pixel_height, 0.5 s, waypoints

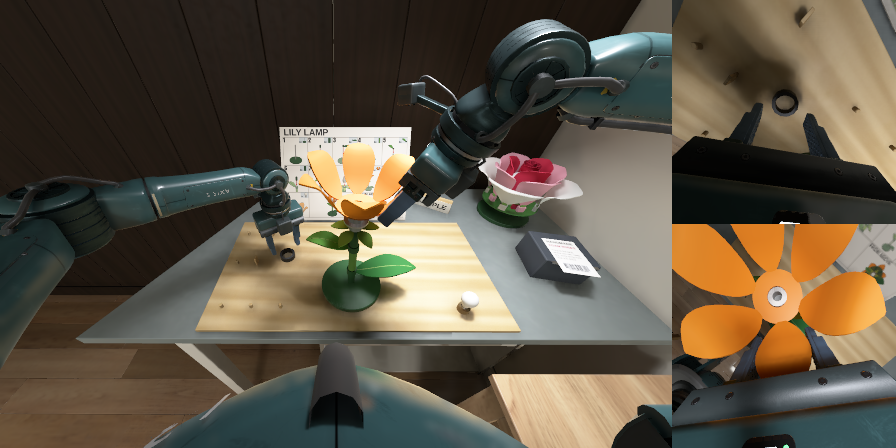R 96 219 286, -36 90 24, 55 -1 84, 57. L -139 452 417, 0 100 -1, 85 0 53, 58. Base. Head 0 42. Camera 513, 0 67 74, 100 0 0

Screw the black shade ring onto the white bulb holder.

R394209285500500500496 L284244061 B500500500
